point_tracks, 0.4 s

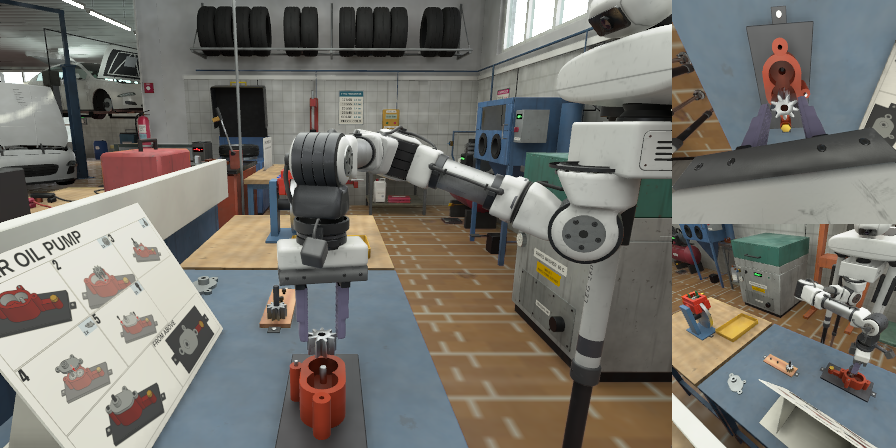R -19 140 569, 0 97 23, -99 4 -16, 38. Base. Camera 383, 0 -97 -23
0: (320.7, 241.2, 0.541)
1: (342.7, 326.3, 0.574)
2: (299.2, 329.6, 0.564)
base: (0.000, 0.000, 0.000)

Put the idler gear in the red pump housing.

0: (320.6, 247.4, 0.543)
1: (340.4, 332.1, 0.575)
2: (301.4, 335.2, 0.567)
